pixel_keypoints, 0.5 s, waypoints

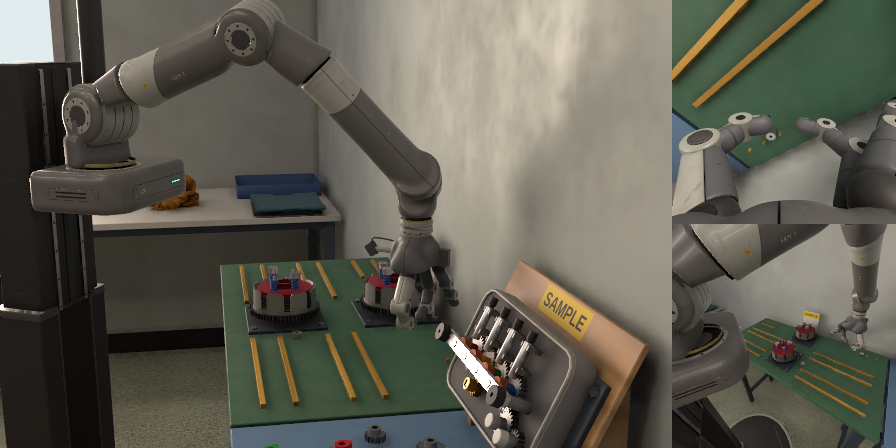R 151 188 1510, 1 98 22, 48 -20 85, 27, tips 0 -26 158, 30 125 157, 0 24 160, -30 125 157. Base. Camera 594, -1 -98 -22

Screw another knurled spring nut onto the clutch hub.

R604576475609674474597662477t500500500i500500501m500500500r500500500
